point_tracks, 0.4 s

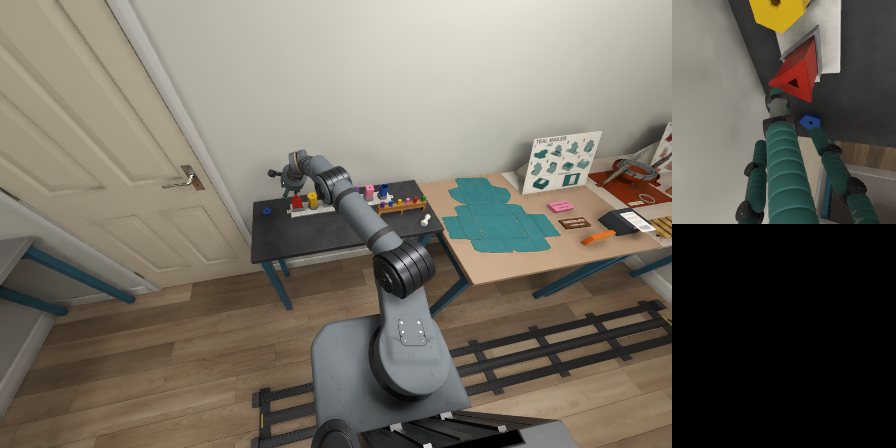R -230 -152 1068, -34 23 91, 57 82 1, 63. Base. Head -9 52. Camera 883, 0 -61 -79
0: (290.9, 181.1, 0.958)
1: (281.7, 184.0, 1.067)
2: (291.8, 198.3, 1.068)
base: (0.000, 0.000, 0.000)
head: (-0.164, 0.909)

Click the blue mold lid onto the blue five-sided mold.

0: (289.4, 181.5, 0.959)
1: (280.6, 184.5, 1.068)
2: (290.7, 198.7, 1.069)
base: (-0.003, 0.079, 0.000)
